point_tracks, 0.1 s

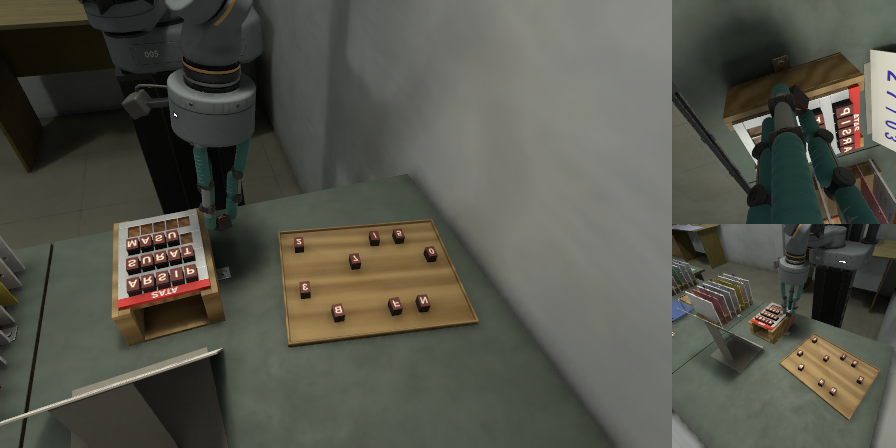R -177 -20 606, -16 74 65, 72 54 -44, 26. Camera 562, 5 -70 -71
0: (213.5, 138.9, 0.529)
1: (206.8, 201.7, 0.616)
2: (225.3, 218.2, 0.596)

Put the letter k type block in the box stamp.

0: (204.2, 138.7, 0.527)
1: (189.0, 203.8, 0.606)
2: (212.5, 215.9, 0.598)
